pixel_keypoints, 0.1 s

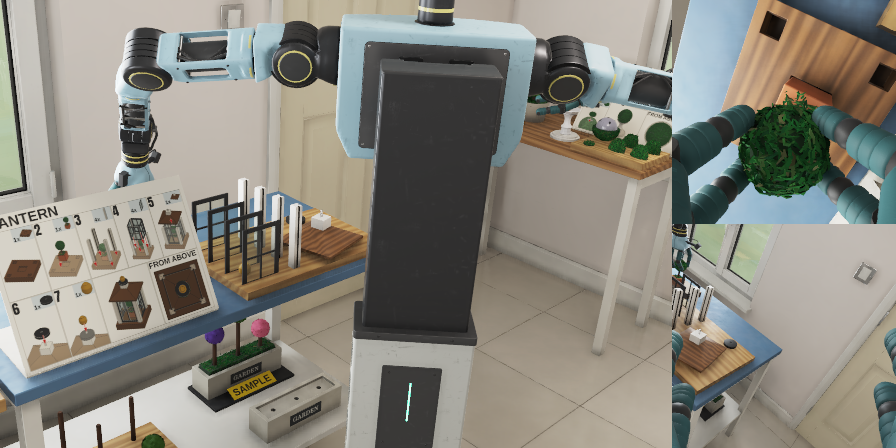R 485 -318 1846, -94 -6 33, 27 -73 63, 112, tips 19 -66 131, 19 66 131, -19 66 131, -19 -66 131. L -472 -29 1848, -17 82 55, 89 36 -27, 31, tips 19 23 130, 19 -24 131, -19 -25 131, -19 24 131. Base. Camera 879, 5 -91 -41

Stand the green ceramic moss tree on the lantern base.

R760296500703322500709269500 L299418502304488503292480500t499493498i501512496m501513497r501488497 B500500500
